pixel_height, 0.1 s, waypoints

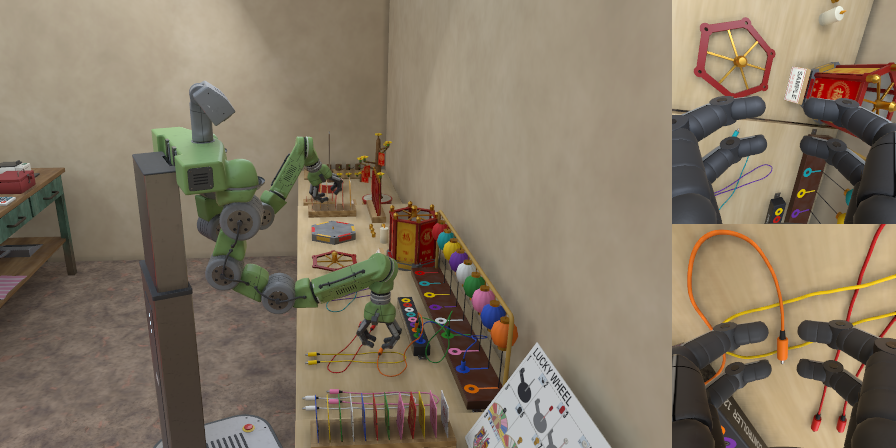R 125 973 1582, -2 100 -3, -97 -1 24, 22, tips 18 -19 131, 18 18 131, -18 18 131, -18 -19 131. L -25 721 2291, 38 86 35, 84 -48 26, 28, tips 18 22 131, 18 -22 131, -18 -22 131, -18 22 131. Base. Camera 1019, 0 34 94, 100 0 0

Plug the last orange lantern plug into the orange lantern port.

R378347038503501498501t500500500i500500500m500500500r500500500 L330195298500500500501t500500500i500500500m500500500r500500500 B500499500
